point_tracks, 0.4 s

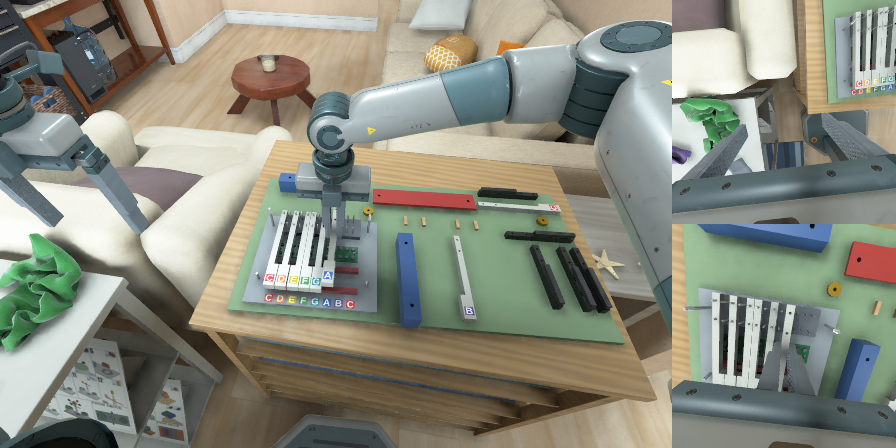R -4 15 651, 0 64 77, 100 6 -5, 12. L -365 -7 459, 0 64 77, 100 7 -6, 128. Base. Camera 586, 0 -64 -77
0: (332.7, 189.5, 0.559)
1: (325.6, 229.4, 0.652)
2: (340.3, 230.4, 0.651)
10: (32.7, 153.9, 0.367)
11: (140.4, 222.0, 0.455)
12: (47.3, 215.3, 0.463)
base: (0.000, 0.000, 0.000)

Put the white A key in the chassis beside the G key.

0: (333.3, 195.1, 0.570)
1: (326.6, 233.6, 0.663)
2: (339.7, 234.5, 0.662)
10: (32.8, 154.0, 0.367)
11: (140.4, 222.0, 0.455)
12: (47.3, 215.2, 0.463)
